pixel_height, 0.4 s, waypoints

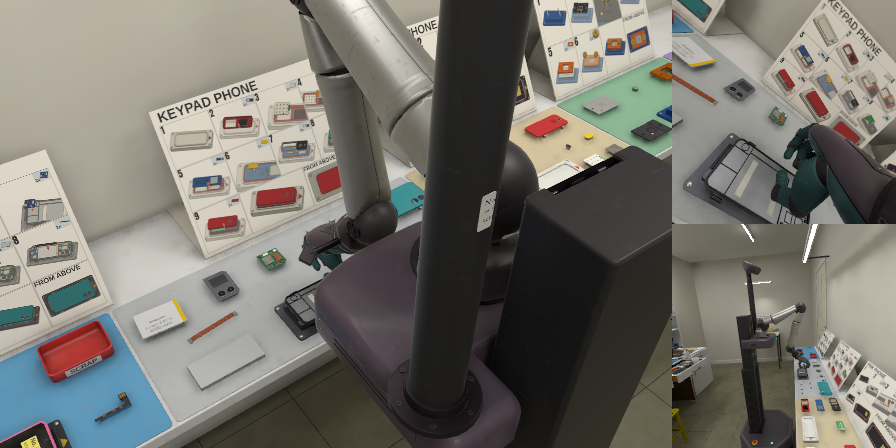R -40 854 841, -1 100 1, -59 -2 81, 8, tips 18 32 107, 18 65 108, 6 44 74, -10 40 66, -22 39 60. Base. Camera 904, -1 66 75, 100 2 0

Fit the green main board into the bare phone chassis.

R274247046500502500506t500495500i499502499m500500499r500500500l500500500 B500500500
